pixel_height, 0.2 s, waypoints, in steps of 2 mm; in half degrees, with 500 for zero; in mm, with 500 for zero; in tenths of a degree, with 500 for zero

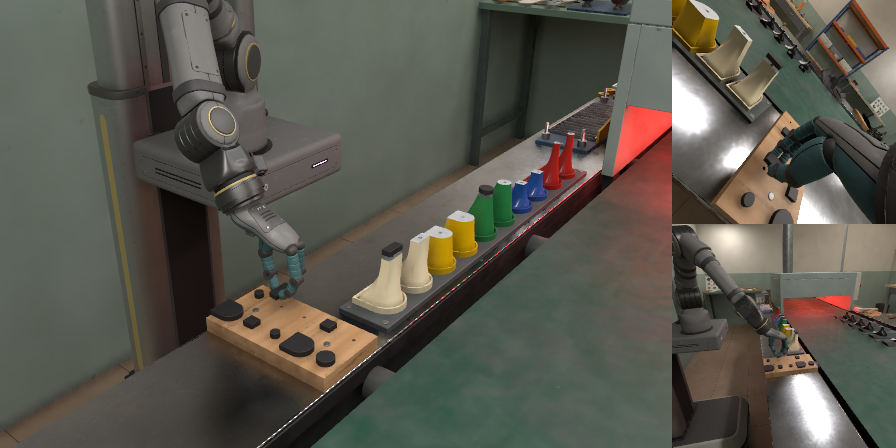R -71 465 769, -1 100 1, 78 1 -62, 8, tips 13 28 104, 20 49 106, 6 49 106. Base. Camera 1277, 0 44 90, 100 0 0

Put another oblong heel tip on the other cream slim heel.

R295248431500500500492t502517494i498492497m499491495 B500500500
